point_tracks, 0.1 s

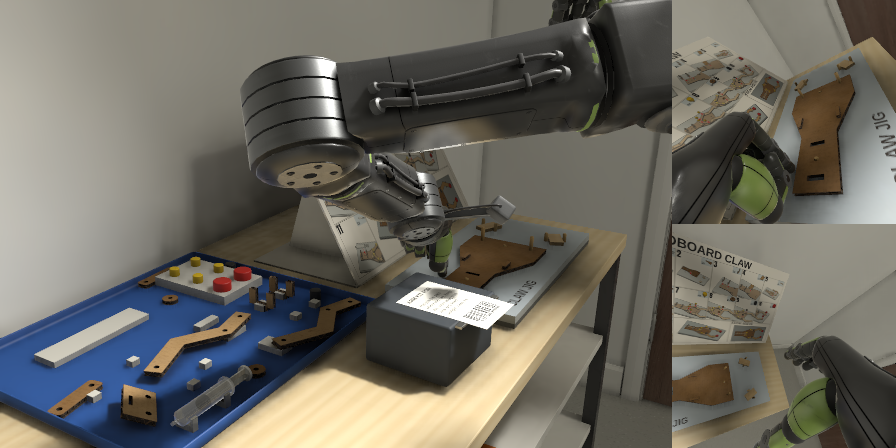R 328 -255 999, 0 94 33, -29 -32 90, 96, tips 15 -12 123, 21 106 124, 4 106 125, -13 107 122, -28 104 102. L 148 66 1059, 15 78 60, -15 62 -77, 0, tips 21 -44 81, 17 -49 125, 7 -44 75, -10 -40 66, -22 -39 60. Base. Camera 450, 0 -94 -33
0: (590.9, -63.5, 0.960)
1: (607.4, 36.5, 0.947)
2: (556.3, 28.9, 1.052)
3: (0.015, -0.012, 0.123)
4: (0.021, 0.106, 0.124)
5: (0.004, 0.106, 0.125)
6: (-0.013, 0.107, 0.122)
7: (-0.028, 0.104, 0.102)
10: (433.1, 201.4, 0.987)
11: (439.2, 274.0, 1.051)
12: (439.8, 264.6, 1.067)
13: (0.021, -0.044, 0.081)
14: (0.017, -0.049, 0.125)
15: (0.007, -0.044, 0.075)
16: (-0.010, -0.040, 0.066)
17: (-0.022, -0.039, 0.060)
base: (0.000, 0.000, 0.000)

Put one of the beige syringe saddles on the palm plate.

0: (590.9, -63.6, 0.960)
1: (607.3, 36.5, 0.947)
2: (556.2, 28.9, 1.052)
10: (432.2, 199.1, 0.988)
11: (438.4, 271.8, 1.052)
12: (438.9, 262.4, 1.067)
13: (0.021, -0.045, 0.080)
